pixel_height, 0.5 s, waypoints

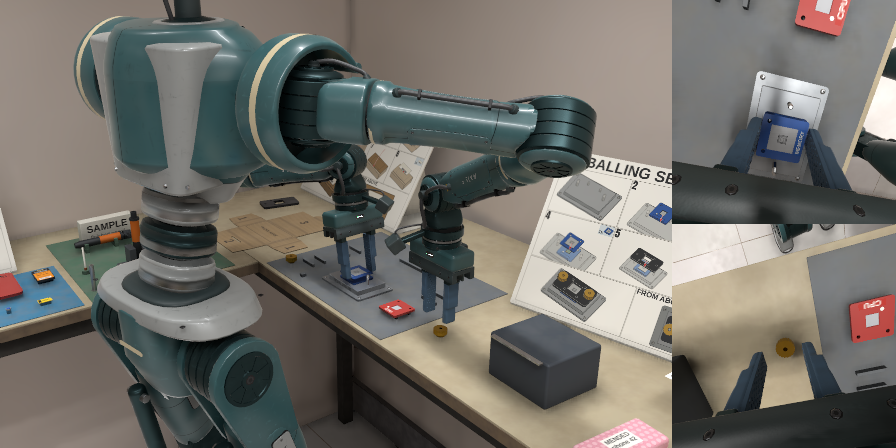R 162 589 1137, -1 100 0, -54 0 84, 40. L 32 600 1339, 9 99 -13, -83 0 -56, 48. Base. Camera 638, -1 35 93, 100 2 0

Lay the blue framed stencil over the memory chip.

L358272028500500500499
